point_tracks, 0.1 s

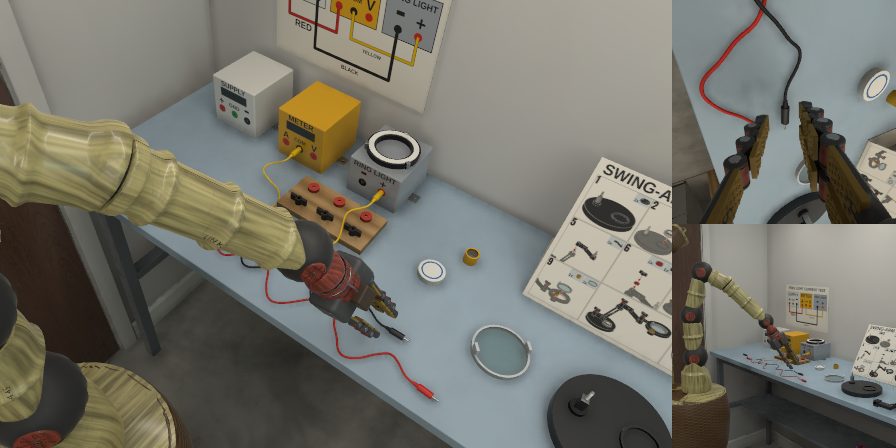R 71 164 913, 41 46 78, 49 -84 24, 32. Base. Camera 843, 9 -67 -74
0: (348.8, 292.8, 0.819)
1: (368.9, 331.1, 0.907)
2: (383.0, 304.6, 0.919)
base: (0.000, 0.000, 0.000)

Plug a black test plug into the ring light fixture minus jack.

0: (351.8, 291.5, 0.821)
1: (369.9, 330.8, 0.908)
2: (384.2, 304.6, 0.922)
